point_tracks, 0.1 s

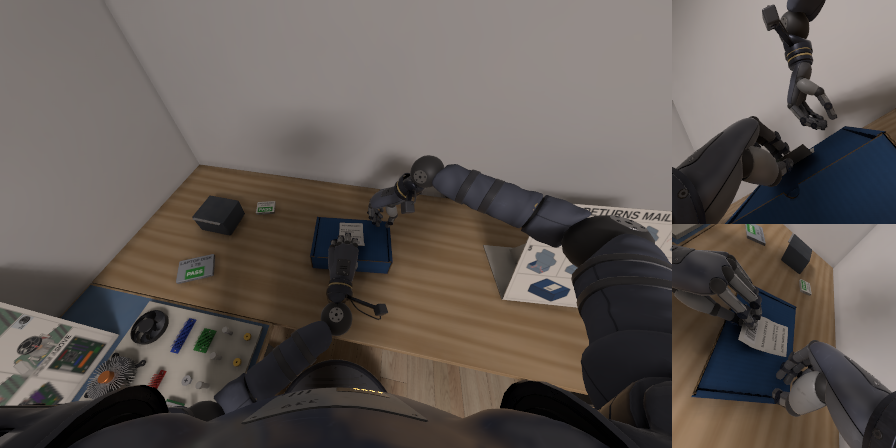R 145 -3 694, 17 66 73, -89 -21 40, 14, tips 15 32 124, 21 61 125, 4 61 125, -12 62 122, -27 63 110. L 46 59 665, 12 -31 94, -7 95 32, 0, tips 15 -42 123, 21 -53 125, 4 -53 124, -12 -50 122, -27 -51 109. Base. Head -1 52. Camera 664, 0 -61 -79
0: (380.9, 192.5, 0.607)
1: (387.1, 223.2, 0.688)
2: (376.4, 220.9, 0.701)
3: (0.015, 0.032, 0.124)
4: (0.021, 0.061, 0.125)
5: (0.004, 0.061, 0.125)
6: (-0.012, 0.062, 0.122)
7: (-0.027, 0.063, 0.110)
10: (347.9, 262.2, 0.551)
11: (350.1, 246.1, 0.668)
12: (350.7, 239.9, 0.662)
13: (0.015, -0.042, 0.123)
14: (0.021, -0.053, 0.125)
15: (0.004, -0.053, 0.124)
16: (-0.012, -0.050, 0.122)
17: (-0.027, -0.051, 0.109)
base: (0.000, 0.000, 0.000)
head: (-0.010, 0.911)

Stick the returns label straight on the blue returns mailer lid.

0: (369.1, 194.3, 0.605)
1: (374.4, 224.5, 0.689)
2: (364.0, 221.8, 0.701)
4: (0.021, 0.062, 0.125)
6: (-0.013, 0.062, 0.121)
7: (-0.027, 0.064, 0.110)
10: (347.9, 262.3, 0.551)
11: (350.1, 246.2, 0.668)
12: (350.7, 240.0, 0.661)
13: (0.015, -0.050, 0.120)
14: (0.020, -0.047, 0.122)
15: (0.004, -0.048, 0.121)
17: (-0.028, -0.052, 0.109)
